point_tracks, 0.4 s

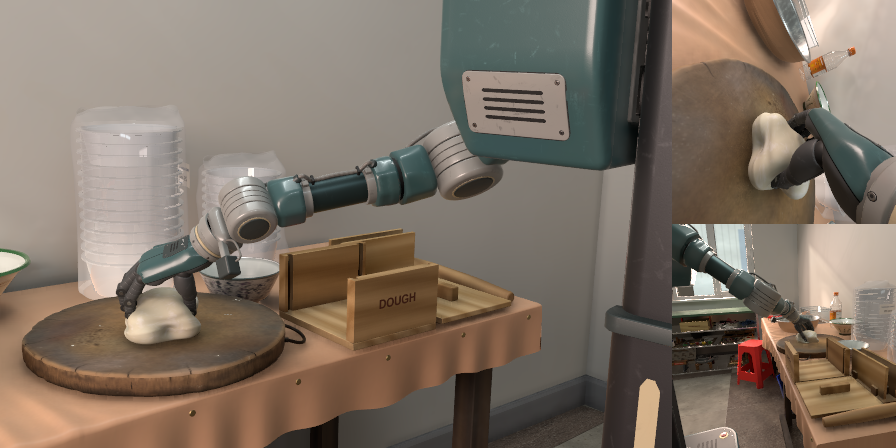R -259 136 1217, -18 82 54, -98 -12 -15, 65, tips 6 5 125, 21 84 126, 4 86 125, -12 90 122, -28 85 109. Base. Camera 446, 2 -98 -21
0: (164.8, 250.3, 1.152)
1: (188.4, 318.5, 1.224)
2: (129.5, 312.7, 1.211)
3: (0.006, 0.005, 0.125)
4: (0.021, 0.084, 0.126)
5: (0.004, 0.086, 0.125)
6: (-0.012, 0.090, 0.122)
7: (-0.028, 0.085, 0.109)
base: (0.000, 0.000, 0.000)

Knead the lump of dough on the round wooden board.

0: (167.5, 241.0, 1.166)
1: (181.3, 317.5, 1.216)
2: (141.3, 307.9, 1.221)
3: (0.016, 0.042, 0.122)
4: (0.020, 0.062, 0.122)
5: (0.004, 0.073, 0.123)
6: (-0.012, 0.085, 0.122)
7: (-0.028, 0.081, 0.109)
base: (0.000, 0.000, 0.001)
